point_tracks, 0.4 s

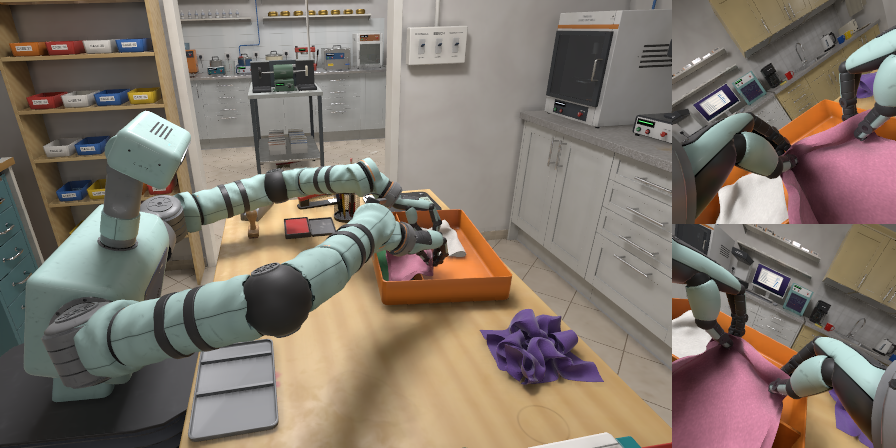R 204 75 928, 28 61 74, 94 -31 -10, 0, tips 13 31 106, 14 44 106, 4 42 106. L 213 29 1004, 33 94 13, -94 32 11, 0, tips 14 -34 103, 17 -47 105, 4 -46 105. Base. Camera 1448, -3 -91 -41
0: (424.0, 224.0, 0.839)
1: (426.9, 259.7, 0.929)
2: (436.1, 256.8, 0.927)
3: (0.013, 0.031, 0.106)
4: (0.014, 0.044, 0.106)
5: (0.004, 0.042, 0.106)
10: (412.0, 186.2, 0.989)
11: (423.8, 237.1, 1.006)
12: (432.2, 234.4, 1.003)
13: (0.014, -0.034, 0.103)
14: (0.017, -0.047, 0.105)
15: (0.004, -0.046, 0.105)
base: (0.000, 0.000, 0.000)

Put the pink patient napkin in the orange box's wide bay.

0: (438.2, 230.0, 0.849)
1: (442.4, 264.5, 0.938)
2: (451.3, 261.3, 0.935)
3: (0.015, 0.051, 0.098)
4: (0.016, 0.030, 0.100)
5: (0.004, 0.035, 0.102)
10: (424.1, 192.9, 1.002)
11: (438.3, 242.6, 1.016)
12: (446.6, 239.5, 1.013)
13: (0.014, -0.044, 0.099)
14: (0.017, -0.040, 0.102)
15: (0.004, -0.044, 0.104)
